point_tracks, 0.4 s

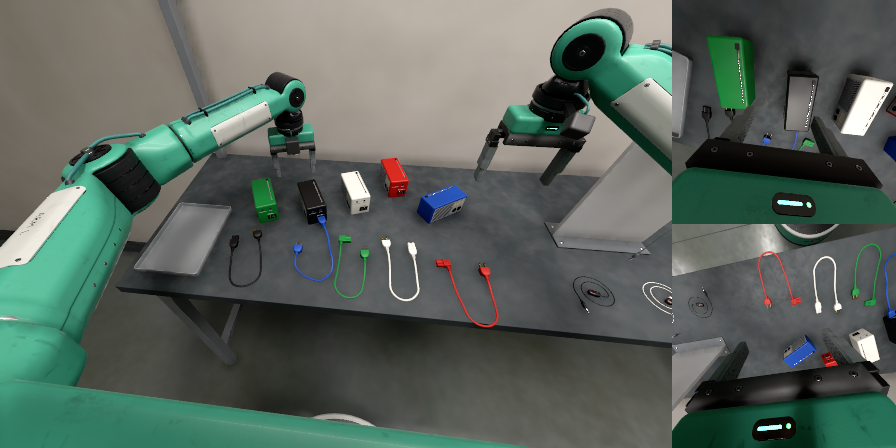R 329 -90 506, 0 67 74, -99 -8 7, 110. L -112 -151 760, 1 68 73, 98 -15 13, 84. Camera 612, 0 -67 -74
0: (549.6, 111.3, 0.418)
1: (548.9, 176.7, 0.502)
2: (476.1, 172.1, 0.511)
10: (289.3, 128.6, 0.672)
11: (313.3, 166.5, 0.767)
12: (276.0, 171.1, 0.753)

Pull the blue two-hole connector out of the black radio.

0: (549.9, 111.3, 0.418)
1: (549.1, 176.7, 0.502)
2: (476.2, 172.1, 0.511)
10: (301.4, 139.9, 0.744)
11: (321.5, 172.0, 0.843)
12: (288.4, 178.6, 0.822)
